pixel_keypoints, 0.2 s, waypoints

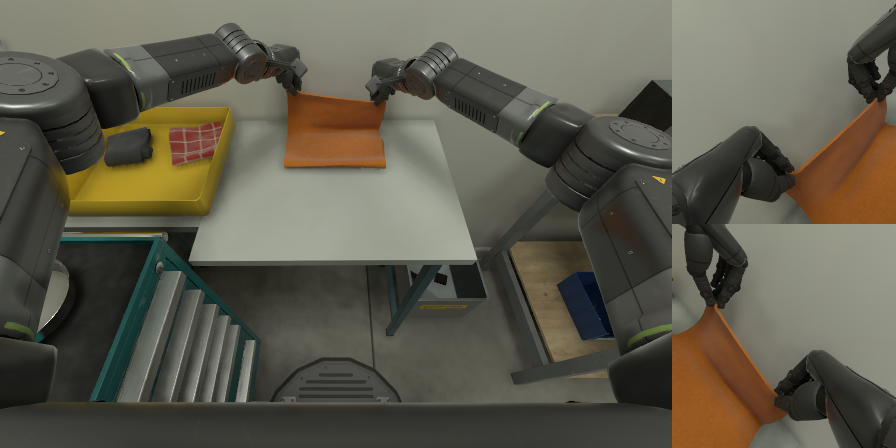R 101 -312 715, -11 26 96, -32 -92 21, 0, tips 14 42 125, 21 51 126, 4 50 125, -13 47 122, -28 49 109. L -99 -335 702, 11 26 96, -32 92 -21, 0, tips 15 -37 125, 20 -50 126, 5 -47 125, -12 -47 122, -28 -49 109. Base. Head 0 55. Camera 532, 0 -56 -83

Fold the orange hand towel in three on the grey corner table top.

R553255501542320500537306502t503523490i499486494m501494497r500500500l501500500 L445233500t502476490i499515494m500506497l500500500 B500500500
